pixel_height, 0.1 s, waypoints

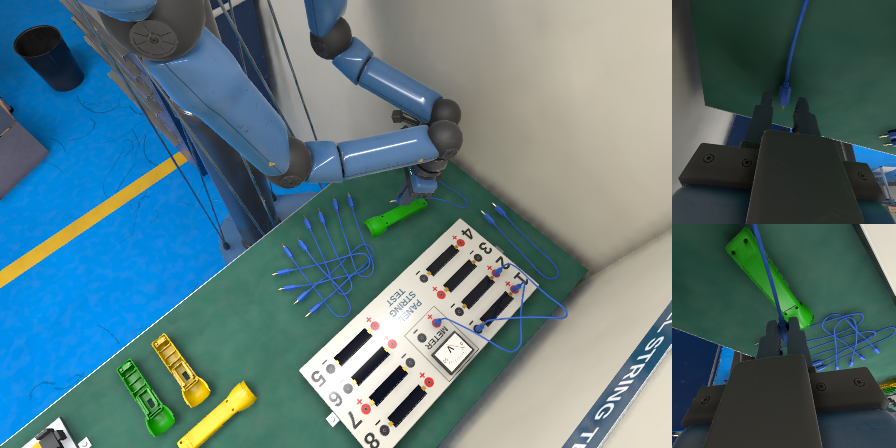R 165 902 510, -22 97 -5, 10 -3 -99, 12. L 192 976 691, -25 95 18, -58 0 -81, 27. Base. Camera 1011, -1 90 44, 100 1 0

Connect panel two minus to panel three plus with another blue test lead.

R403197108500500500488 L405155025500492499499 B500500500
